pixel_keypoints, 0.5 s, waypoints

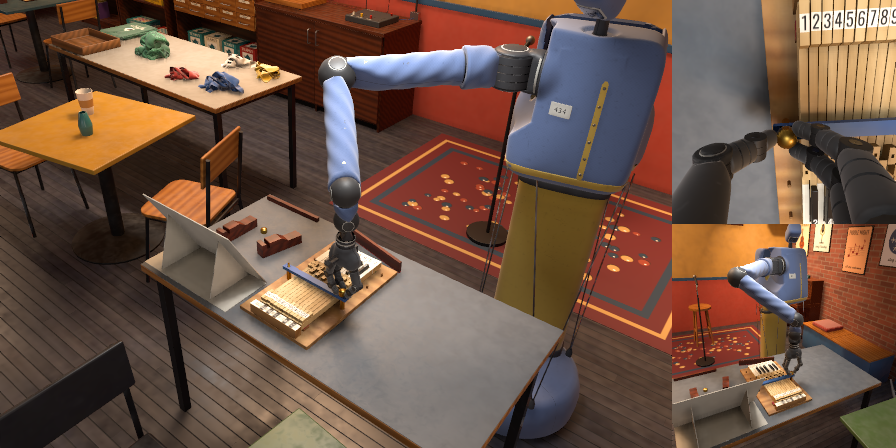R 25 209 1866, -2 84 55, -70 -41 59, 15, tips 0 -19 176, 15 19 178, -15 18 177. Base. Camera 1293, 2 -84 -55

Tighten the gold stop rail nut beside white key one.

R507551500505600501506594499t500508497i500493498m500495498 B500500500
